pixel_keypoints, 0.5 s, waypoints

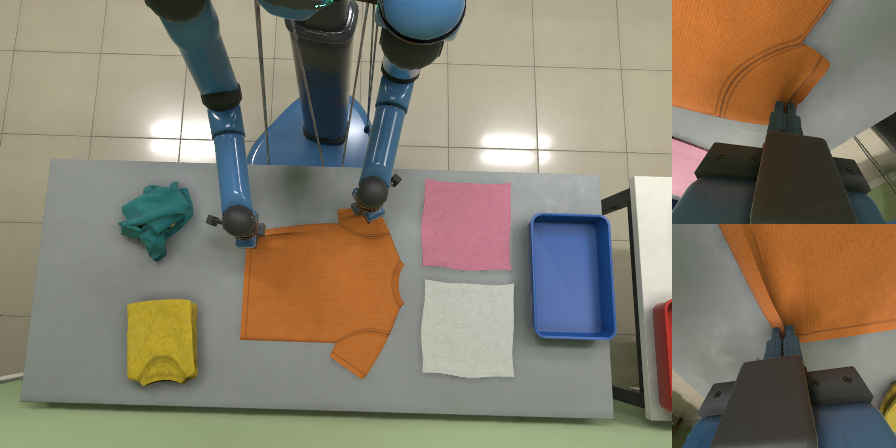R -234 32 1452, -1 18 98, -3 98 -18, 6. L 85 -39 1466, -1 17 99, -46 -87 14, 4. Base. Camera 1452, 1 -17 -99

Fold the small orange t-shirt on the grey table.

R410506500417508500416526499 L532466497528476497530483497 B500500500
